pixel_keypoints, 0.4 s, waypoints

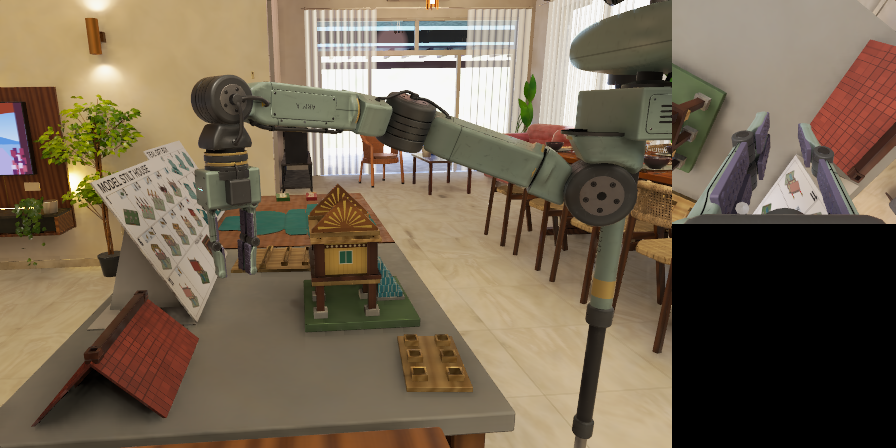R -159 60 754, 2 97 24, -82 15 -55, 31. Base. Camera 384, -2 -97 -24

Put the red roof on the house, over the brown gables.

R392444499413552499382562499 B514566467
